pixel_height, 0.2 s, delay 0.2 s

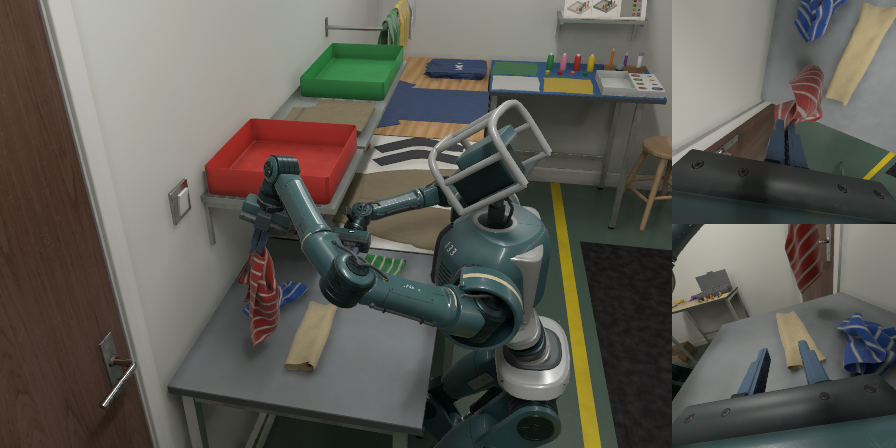R -10 987 1451, -31 23 -92, -95 0 32, 40. L -201 762 1183, -34 94 -5, 92 33 -19, 2. Base. Camera 1095, -1 51 86, 100 3 0

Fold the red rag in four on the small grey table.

R340262109500500500500 L277231373492493481498 B500500500
